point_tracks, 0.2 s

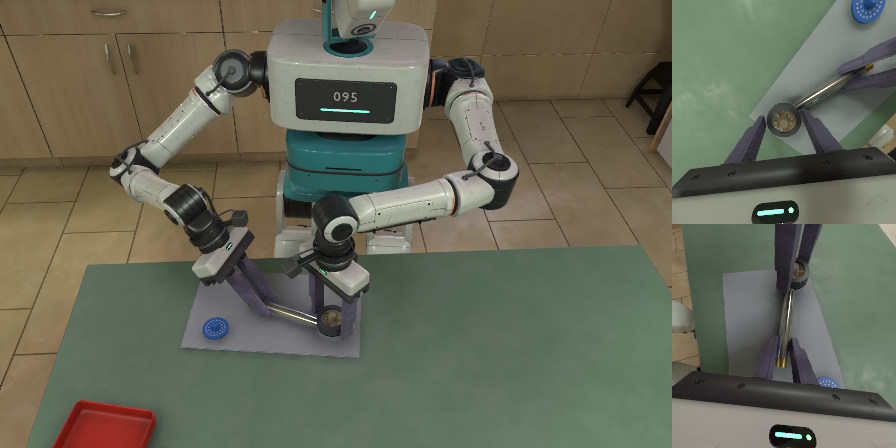R -138 160 1143, 52 75 41, -37 63 -68, 23. L -7 179 1089, -2 73 69, -69 -50 51, 69. Base. Camera 926, 1 -73 -69
0: (229.8, 259.8, 1.094)
1: (270.5, 295.6, 1.158)
2: (260.7, 311.5, 1.128)
10: (332.2, 275.4, 1.007)
11: (315.2, 304.0, 1.112)
12: (347.6, 331.6, 1.066)
base: (0.000, 0.000, 0.000)

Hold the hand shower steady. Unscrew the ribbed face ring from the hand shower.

0: (229.8, 259.8, 1.094)
1: (267.9, 299.7, 1.150)
2: (263.4, 307.0, 1.137)
10: (332.2, 275.3, 1.007)
11: (322.3, 310.0, 1.102)
12: (340.1, 325.1, 1.077)
